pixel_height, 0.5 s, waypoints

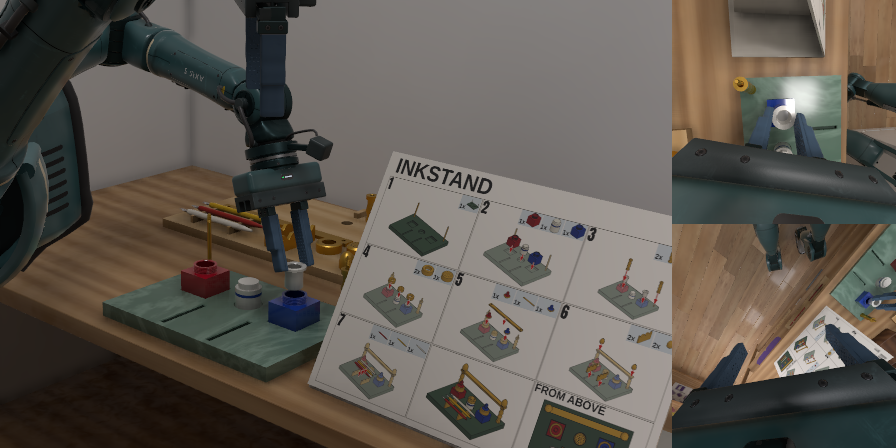R -60 211 1020, 0 100 0, -17 0 98, 110. L -41 507 1363, 22 93 -31, -81 -1 -59, 30. Base. Camera 613, 1 32 95, 100 -3 0

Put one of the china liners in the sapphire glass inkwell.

L293265098500500500471
